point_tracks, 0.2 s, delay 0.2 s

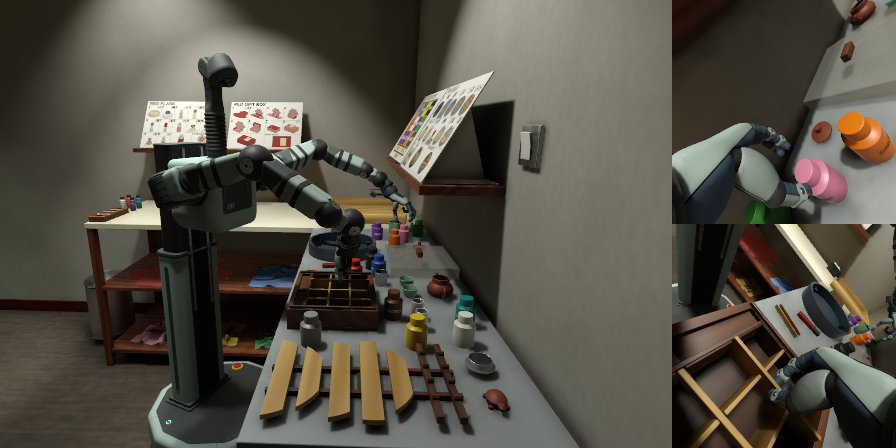R 11 159 1106, -6 99 11, -4 -11 99, 0, tips 13 33 104, 18 46 104, 3 45 102, -9 34 56. L 285 -19 1651, 13 98 15, -84 3 54, 48, tips 13 -9 104, 20 -69 105, 5 -70 106, -8 -34 56. Base. Camera 1282, 1 -97 -25
0: (341.6, 237.3, 1.093)
1: (339.2, 280.3, 1.096)
2: (338.8, 278.5, 1.116)
3: (0.013, 0.033, 0.104)
4: (0.018, 0.046, 0.104)
5: (0.003, 0.045, 0.102)
6: (-0.009, 0.034, 0.056)
10: (399.9, 190.1, 1.634)
11: (395.4, 218.7, 1.670)
12: (410.5, 218.1, 1.633)
13: (0.013, -0.009, 0.104)
14: (0.020, -0.069, 0.105)
15: (0.005, -0.070, 0.106)
16: (-0.008, -0.034, 0.056)
base: (0.000, 0.000, 0.000)

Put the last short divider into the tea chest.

0: (341.7, 240.0, 1.095)
1: (339.4, 282.9, 1.098)
2: (339.0, 281.1, 1.118)
3: (0.014, 0.044, 0.100)
4: (0.018, 0.041, 0.101)
5: (0.004, 0.041, 0.099)
6: (-0.009, 0.034, 0.055)
14: (0.020, -0.070, 0.105)
